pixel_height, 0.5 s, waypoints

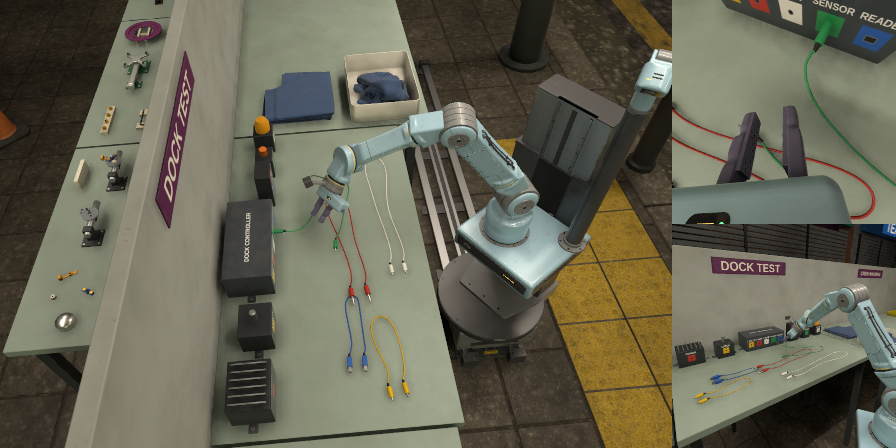R -117 1197 1025, -55 70 -46, -64 0 77, 25. Base. Camera 1297, -4 77 63, 100 5 0

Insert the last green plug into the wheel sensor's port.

R327210083492429505500 B500500500
